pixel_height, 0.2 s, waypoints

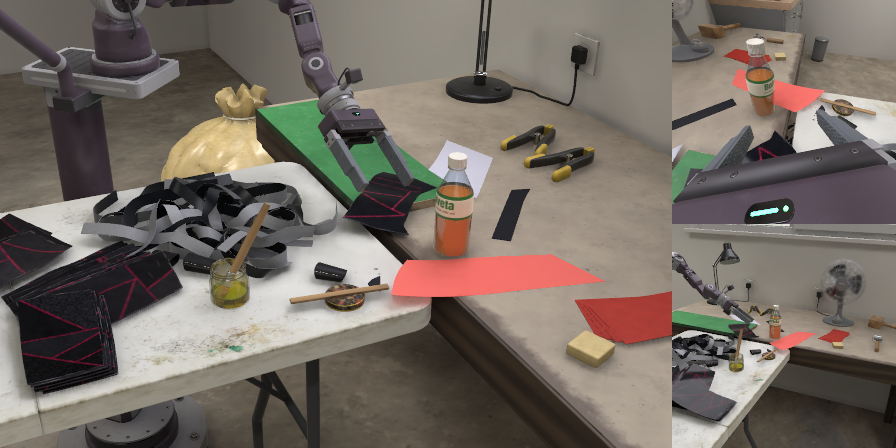R 83 638 1334, 46 55 -70, -72 -23 -66, 108. Camera 742, 0 48 88, 100 0 0

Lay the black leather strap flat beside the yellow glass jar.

R413177097508487499501
